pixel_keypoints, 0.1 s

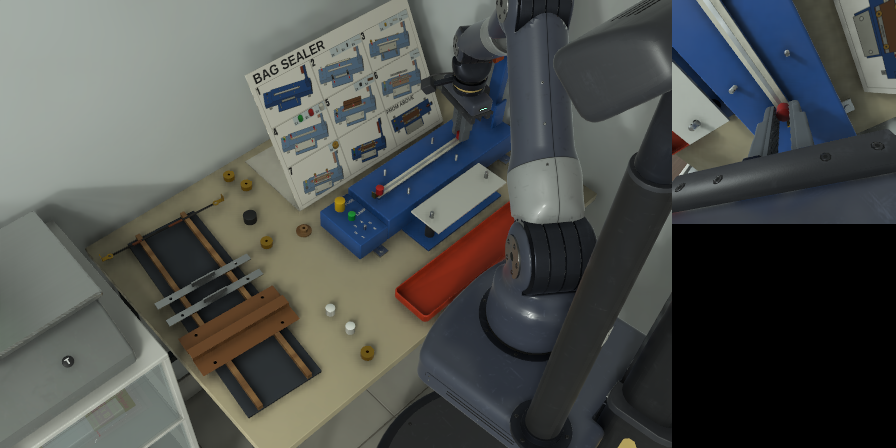R 263 -194 1600, 1 64 77, -45 -68 58, 15. Base. Camera 1185, 0 -65 -76

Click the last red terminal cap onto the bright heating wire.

R630294499628370497617351501 B500500500
